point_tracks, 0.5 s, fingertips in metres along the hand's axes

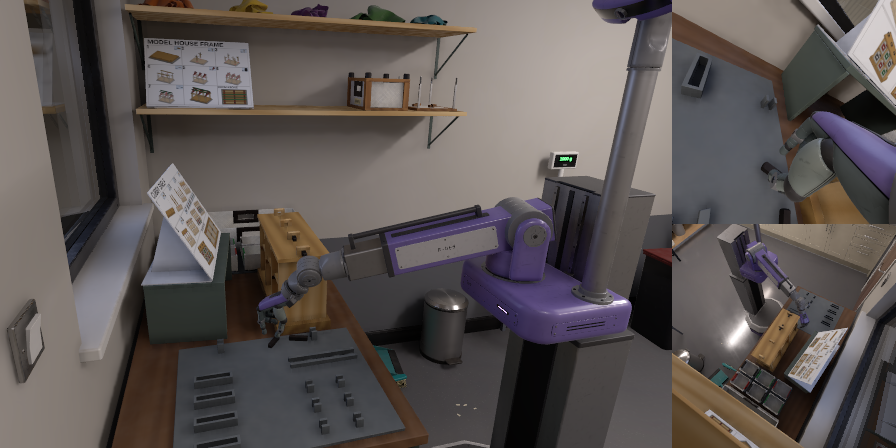R -187 308 1283, -3 95 31, -95 -12 29, 10, tips 15 27 122, 15 68 123, 6 36 86, -8 31 78, -18 32 70. Base. Camera 757, 3 -95 -31
0: (268.8, 292.9, 1.246)
1: (274.5, 331.7, 1.279)
2: (264.9, 329.6, 1.288)
3 thumb: (0.015, 0.027, 0.122)
4 index: (0.015, 0.068, 0.123)
5 middle: (0.006, 0.036, 0.086)
6 ring: (-0.008, 0.031, 0.078)
7 little: (-0.018, 0.032, 0.070)
base: (0.000, 0.000, 0.000)

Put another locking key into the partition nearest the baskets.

0: (268.8, 297.3, 1.251)
1: (274.2, 335.9, 1.284)
2: (264.7, 333.8, 1.293)
3 thumb: (0.015, 0.028, 0.122)
5 middle: (0.006, 0.037, 0.087)
7 little: (-0.018, 0.032, 0.071)
